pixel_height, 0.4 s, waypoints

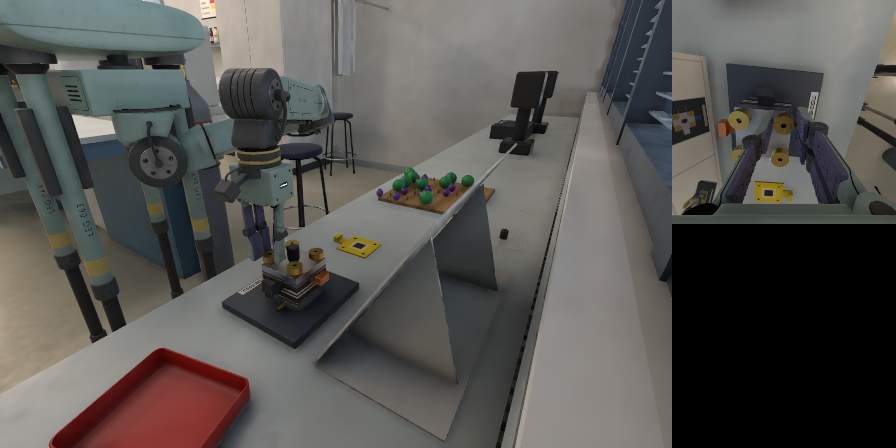R -116 273 495, 0 100 0, -87 0 50, 29. Base. Camera 386, 0 42 91, 100 1 0

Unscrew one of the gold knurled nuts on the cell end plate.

R268248113500610500500 B500500500
